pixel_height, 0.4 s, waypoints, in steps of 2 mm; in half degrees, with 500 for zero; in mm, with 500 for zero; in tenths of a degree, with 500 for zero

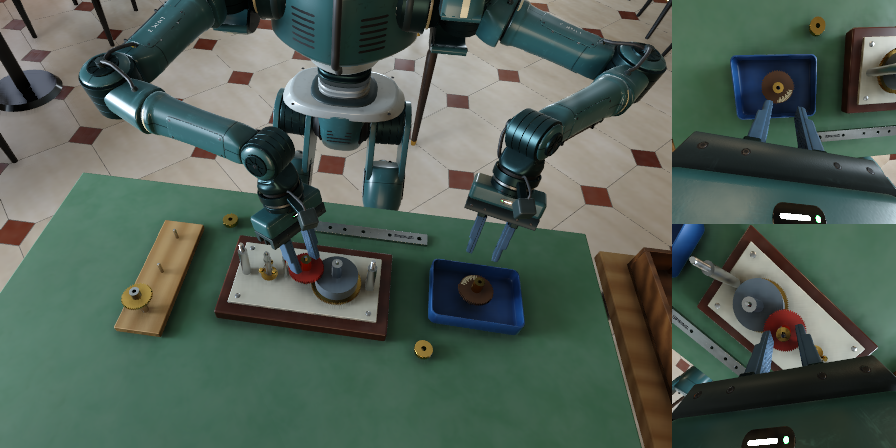R -36 646 442, 23 95 -23, -69 0 -72, 32. L 269 617 449, -13 95 -29, -92 0 40, 32. Base. Camera 1586, 2 78 63, 100 -3 0

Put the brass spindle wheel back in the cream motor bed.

R300247485500501500500 L484248484500500500500 B500500500
